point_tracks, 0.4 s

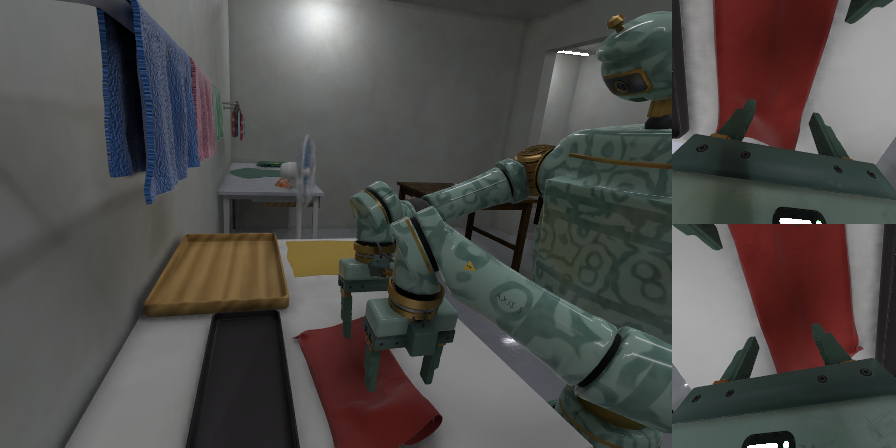R 60 181 619, -3 99 13, -97 0 -23, 75. L 90 217 504, -8 92 38, 97 -2 23, 75. Base. Camera 386, 6 -96 -26
0: (372.5, 259.6, 0.603)
1: (394.9, 324.9, 0.630)
2: (343.4, 328.7, 0.608)
10: (411.5, 304.8, 0.458)
11: (428.7, 371.7, 0.515)
12: (366.3, 379.5, 0.492)
base: (0.000, 0.000, 0.000)

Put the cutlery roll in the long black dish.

0: (372.7, 273.7, 0.609)
1: (394.9, 337.8, 0.636)
2: (343.9, 342.0, 0.614)
10: (411.0, 320.9, 0.465)
11: (428.0, 385.2, 0.521)
12: (366.5, 393.5, 0.499)
